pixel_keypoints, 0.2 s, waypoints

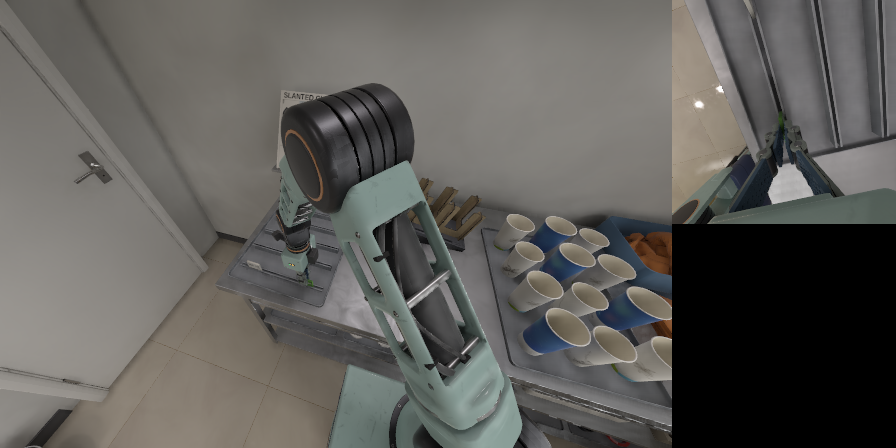R -103 179 736, 0 68 73, 32 -69 65, 5. Base. Head 17 47. Camera 1570, 0 -68 -73

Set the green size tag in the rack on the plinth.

R464546494467581499469576490 B500500500
